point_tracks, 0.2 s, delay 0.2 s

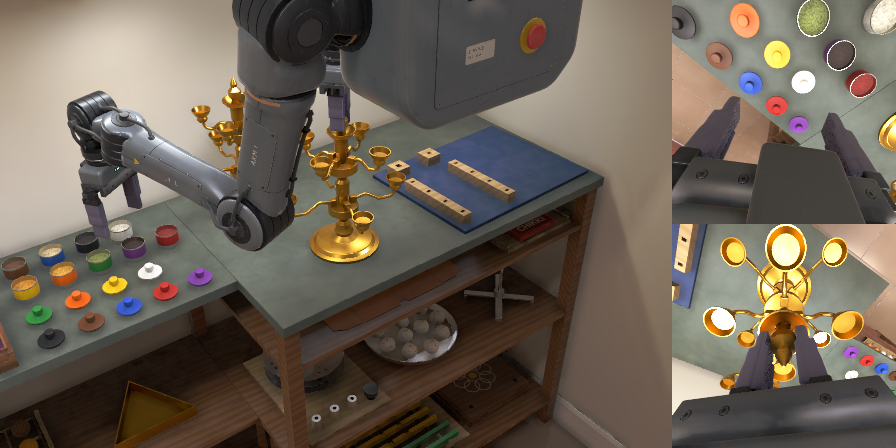R 8 -200 1388, 3 83 56, -26 54 -80, 27. L -410 -15 1356, 4 83 56, 36 -53 77, 94. Base. Camera 898, -3 -83 -56
0: (337.1, 60.1, 1.322)
1: (342.1, 114.4, 1.407)
2: (335.8, 124.8, 1.370)
10: (103.6, 159.1, 1.288)
11: (134.6, 199.6, 1.399)
12: (99.0, 231.4, 1.312)
base: (0.000, 0.000, 0.000)

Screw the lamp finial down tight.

0: (337.1, 59.9, 1.322)
1: (342.8, 112.9, 1.412)
2: (335.2, 125.8, 1.366)
10: (103.7, 159.2, 1.289)
11: (134.8, 199.7, 1.400)
12: (99.2, 231.5, 1.312)
